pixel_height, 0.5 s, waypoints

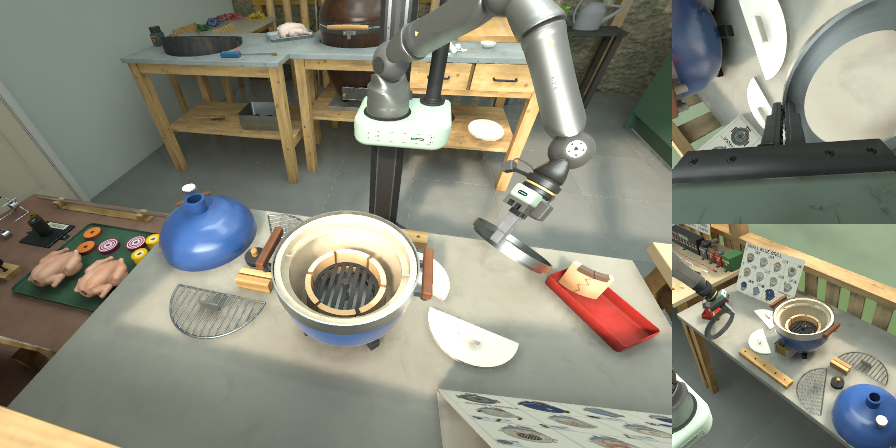R 347 513 490, -51 81 -30, 70 59 41, 3. Base. Camera 644, -3 68 73, 100 4 0

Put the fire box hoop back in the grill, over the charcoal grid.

R506207215495504509497
